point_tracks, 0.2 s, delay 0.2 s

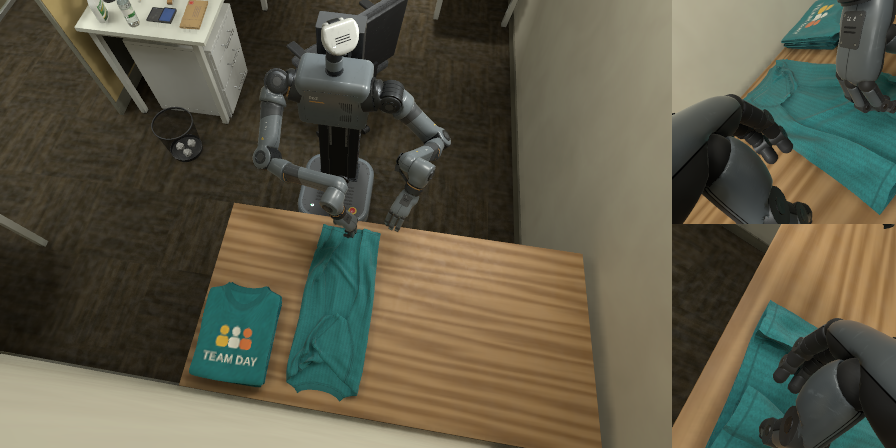R 25 5 1595, -30 28 91, 89 44 16, 36, tips 17 21 124, 26 73 125, 6 73 124, -15 74 121. L 220 -22 1501, -6 49 87, 53 -73 44, 51, tips 17 -13 123, 27 -80 124, 6 -81 124, -16 -81 121. Base. Camera 1557, 0 -41 -91
0: (351.3, 215.2, 1.486)
1: (335.0, 221.2, 1.591)
2: (347.3, 227.2, 1.599)
3: (0.017, 0.021, 0.124)
4: (0.026, 0.073, 0.125)
5: (0.006, 0.073, 0.124)
6: (-0.015, 0.074, 0.121)
10: (399.5, 200.1, 1.397)
11: (397.4, 210.5, 1.517)
12: (388.7, 223.9, 1.486)
13: (0.017, -0.013, 0.123)
14: (0.027, -0.080, 0.124)
15: (0.006, -0.081, 0.124)
16: (-0.016, -0.081, 0.121)
base: (0.000, 0.000, 0.000)

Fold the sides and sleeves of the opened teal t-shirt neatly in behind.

0: (353.5, 218.1, 1.505)
1: (336.5, 224.2, 1.607)
2: (348.8, 229.7, 1.618)
3: (0.017, 0.020, 0.124)
4: (0.026, 0.072, 0.125)
6: (-0.015, 0.075, 0.121)
10: (399.4, 200.1, 1.397)
11: (397.3, 210.4, 1.517)
12: (388.6, 223.9, 1.486)
13: (0.017, -0.012, 0.123)
14: (0.027, -0.081, 0.124)
16: (-0.015, -0.081, 0.121)
